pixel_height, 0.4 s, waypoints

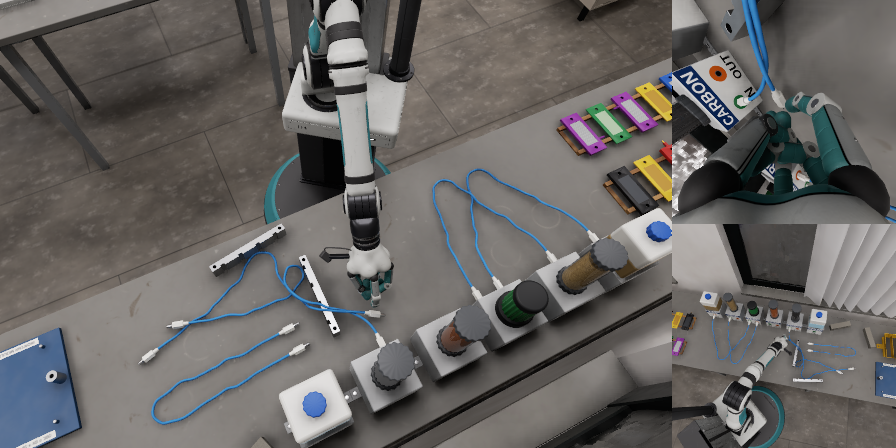R 86 1038 308, 12 81 -57, 88 17 44, 23, tips 0 25 106, 15 -5 146, -15 -19 78, 4 -8 125, -15 -5 146. Base. Camera 1097, 0 90 43, 100 0 0

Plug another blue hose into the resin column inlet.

R367309039500500500507t500502494i500500500m503502515r507492485l500500500 B500500500
